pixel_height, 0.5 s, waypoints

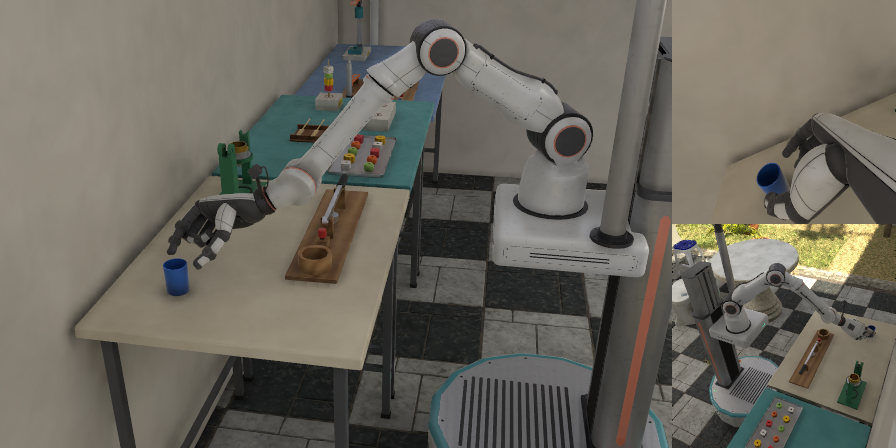R -338 796 1437, -54 59 -60, -74 0 67, 44, tips 21 21 176, 21 112 178, 9 62 105, -14 57 93, -31 56 84. Camera 875, -1 45 89, 100 1 0

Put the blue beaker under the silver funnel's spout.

R181265056500500500502t500498500i500501500m500500499r500500500l500500500
